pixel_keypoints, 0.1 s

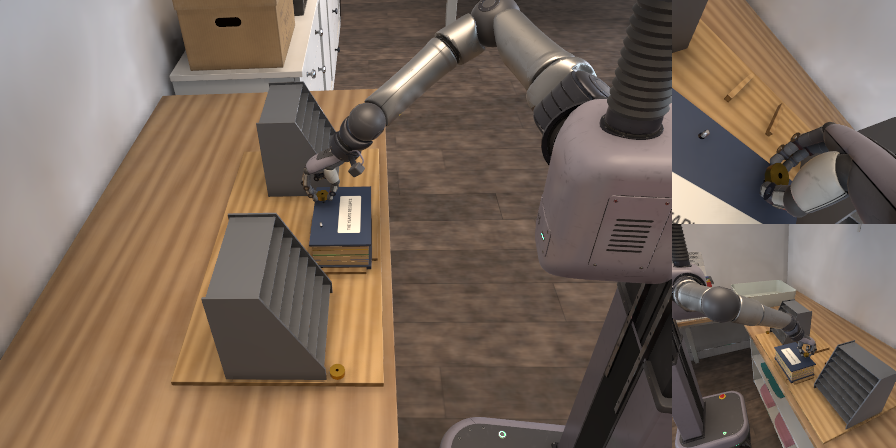R -29 -60 1173, 6 77 64, -97 -12 23, 17, tips 12 24 104, 19 52 104, 5 55 105, -9 36 47. Base. Camera 1561, -6 -77 -64

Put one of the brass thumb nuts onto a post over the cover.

R481385503491459504480457501t501512496i499496499m500492497r500500500
